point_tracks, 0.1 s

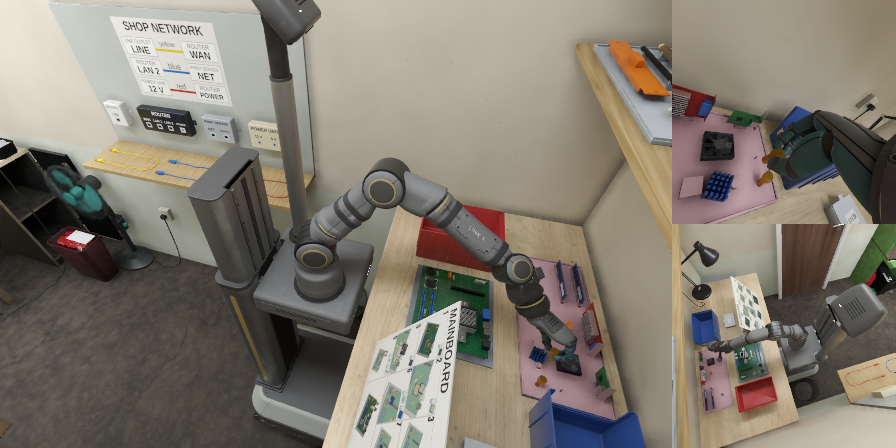R 475 275 744, 25 77 58, 49 42 -76, 10, tips 13 27 104, 20 50 105, 5 50 105. Base. Camera 839, -3 -72 -69
0: (561.1, 315.8, 0.674)
1: (547.1, 345.1, 0.756)
2: (560.8, 354.8, 0.733)
3: (0.013, 0.027, 0.104)
4: (0.020, 0.050, 0.105)
5: (0.005, 0.050, 0.105)
base: (0.000, 0.000, 0.000)

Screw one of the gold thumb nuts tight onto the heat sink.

0: (530.1, 294.5, 0.707)
1: (523.4, 326.1, 0.784)
2: (532.2, 331.1, 0.769)
3: (0.014, 0.038, 0.101)
4: (0.019, 0.045, 0.103)
5: (0.005, 0.046, 0.103)
